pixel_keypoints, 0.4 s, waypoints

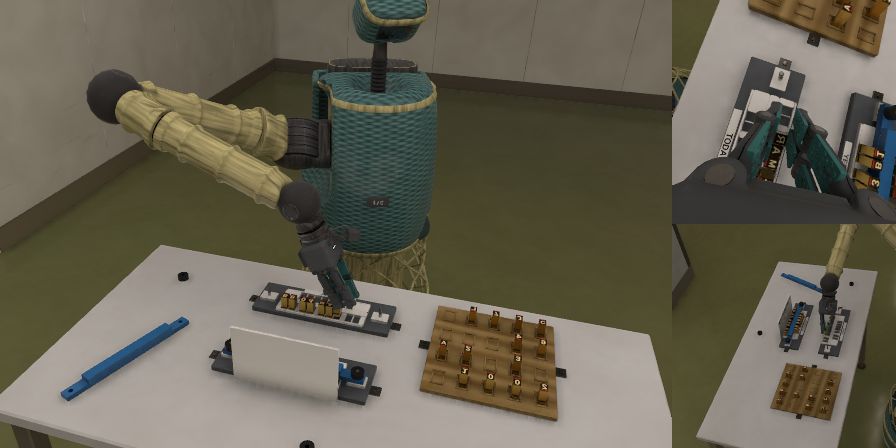R 17 154 1262, 39 85 34, -26 46 -85, 18. Base. Camera 1703, 2 -87 -49

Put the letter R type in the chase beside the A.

R485537502508603496506611508 B500500500
